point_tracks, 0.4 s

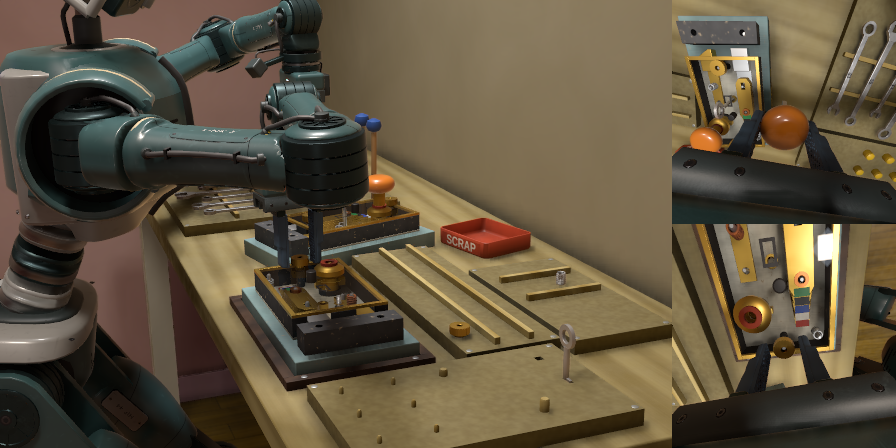R -50 44 1331, 3 97 26, -91 13 -40, 36. L -55 -139 1634, 3 96 28, -32 -25 91, 51. Base. Camera 460, -3 -96 -27
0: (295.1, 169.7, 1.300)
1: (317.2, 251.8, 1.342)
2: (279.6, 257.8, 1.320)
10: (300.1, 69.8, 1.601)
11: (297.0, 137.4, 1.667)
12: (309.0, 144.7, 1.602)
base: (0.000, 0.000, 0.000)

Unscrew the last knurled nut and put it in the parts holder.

0: (294.9, 171.1, 1.301)
1: (309.2, 254.4, 1.338)
2: (287.6, 257.9, 1.326)
10: (300.0, 69.5, 1.601)
11: (297.7, 137.5, 1.662)
12: (308.0, 143.8, 1.606)
